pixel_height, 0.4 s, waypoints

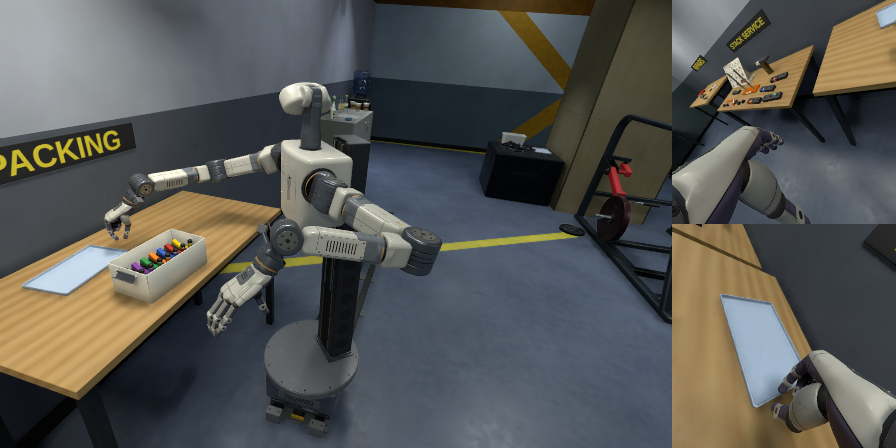R -795 694 1184, 1 100 -1, -87 0 -50, 5, tips 15 32 125, 16 61 125, 6 43 74, -10 40 66, -21 39 59. L -178 550 608, 0 100 -1, 86 0 50, 96, tips 15 12 123, 21 -106 124, 4 -106 125, -13 -107 122, -28 -104 102. Base. Camera 767, 3 44 90, 100 -7 0

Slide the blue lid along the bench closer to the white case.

R110241061501518501499t500500500i500499500m500500500r500500500l501499500 L240317217501500500500 B500500500
